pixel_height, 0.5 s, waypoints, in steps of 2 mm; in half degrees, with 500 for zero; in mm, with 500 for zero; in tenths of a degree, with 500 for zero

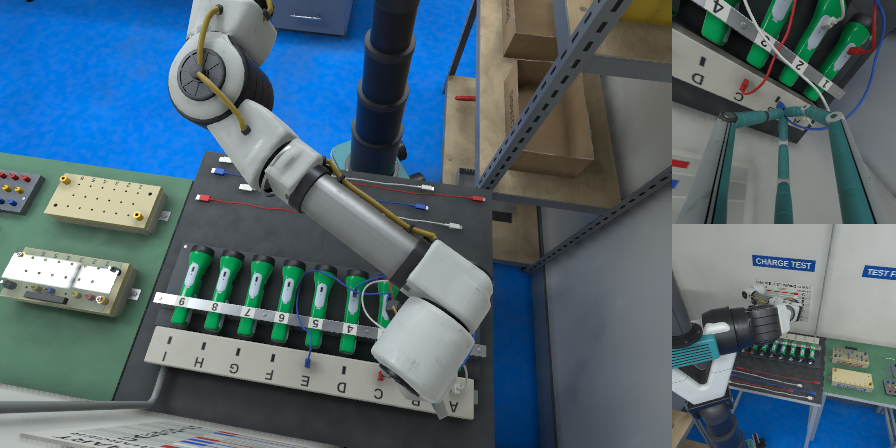R 146 684 30, 22 97 -6, 97 -22 -12, 1, tips 0 -7 198, 7 3 199, -6 2 199. Base. Camera 1594, 0 91 42, 100 0 0

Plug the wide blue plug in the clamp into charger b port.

R423382451501503495499t500507498i487494494m513494495 B500500500
